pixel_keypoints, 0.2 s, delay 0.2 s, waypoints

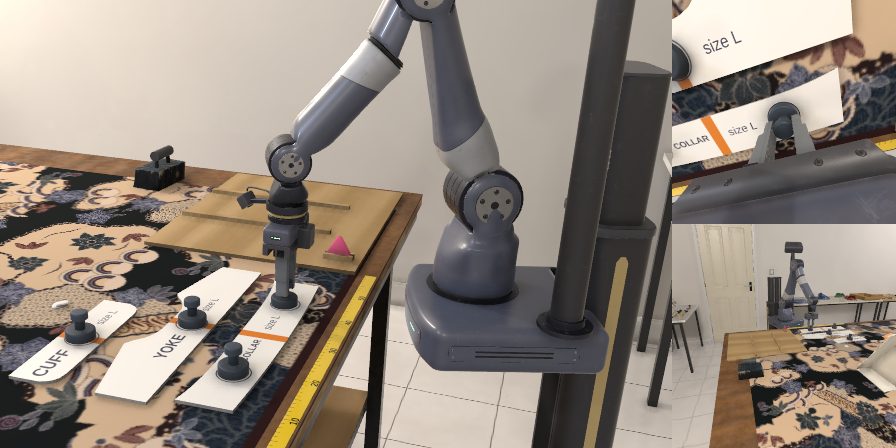R -87 104 1362, -4 94 34, 25 -32 91, 25. Base. Camera 614, 4 -94 -35

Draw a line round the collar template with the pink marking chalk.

R450493499443603493455581505 B500501500
